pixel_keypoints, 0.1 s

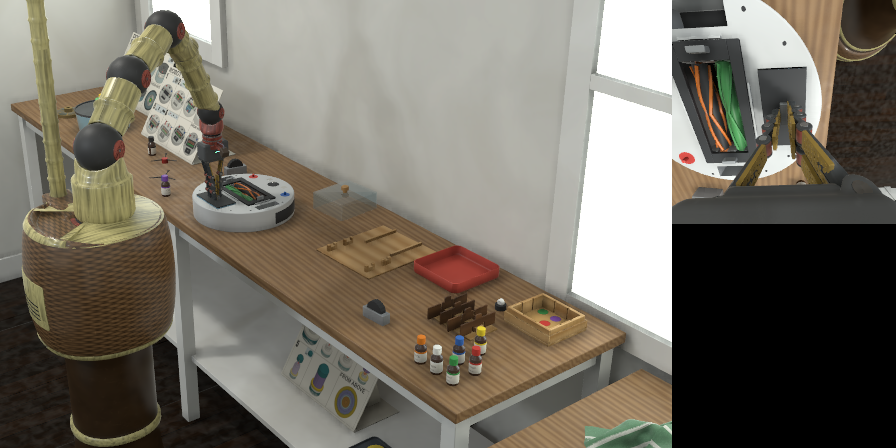R -396 -105 3318, 0 91 43, -80 26 -54, 11. Base. Camera 1400, 0 -91 -42

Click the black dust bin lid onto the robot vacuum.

R377404501382453500376456502 B500500500
